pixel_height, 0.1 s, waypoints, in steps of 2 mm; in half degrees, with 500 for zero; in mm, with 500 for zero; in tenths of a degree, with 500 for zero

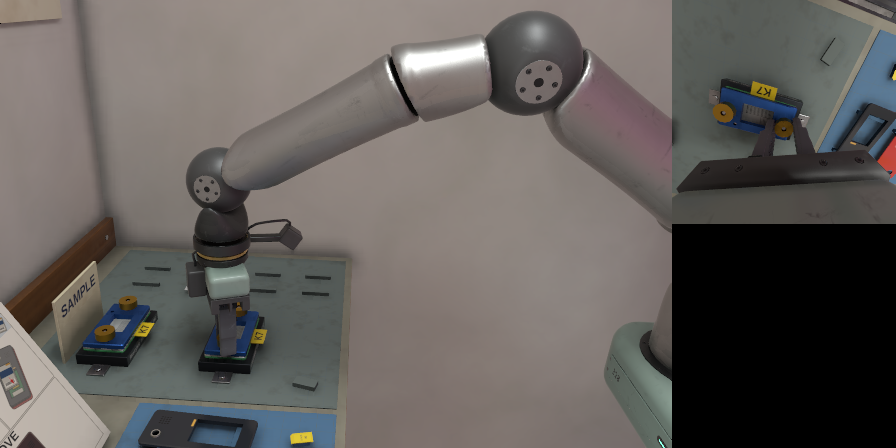R -131 433 628, 0 100 0, 33 0 -94, 24. Base. Camera 1337, 1 38 92, 100 -4 0

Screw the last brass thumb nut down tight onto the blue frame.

R226337452500555500476 B500501500
